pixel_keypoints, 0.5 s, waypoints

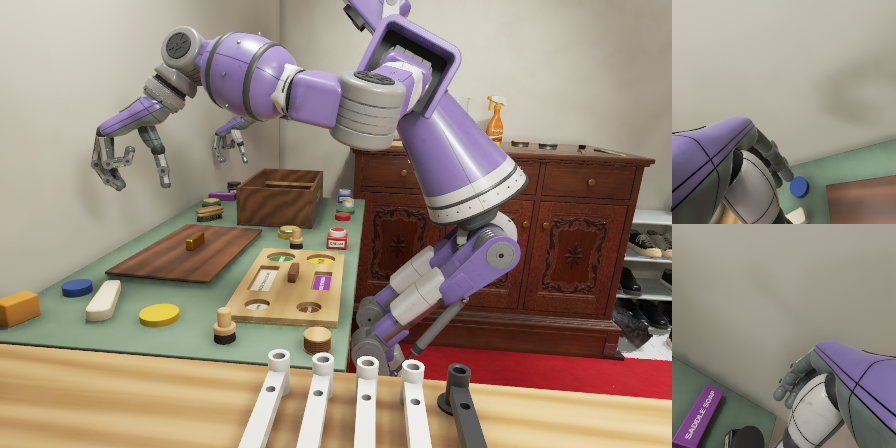R -343 -209 1427, -3 96 27, -99 -7 14, 59, tips 15 -8 124, 24 66 125, 6 66 125, -10 40 66. L -334 -70 726, -4 96 27, 96 -4 27, 53, tips 15 5 124, 21 -62 126, 4 -63 125, -10 -41 66. Base. Camera 1072, 4 -96 -27

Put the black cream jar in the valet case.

R392379513406436512380433513t500499500i500499500m500500500r500500500 L289321500321434501269435499t500500500i500500500m500500500r500500500 B500500500
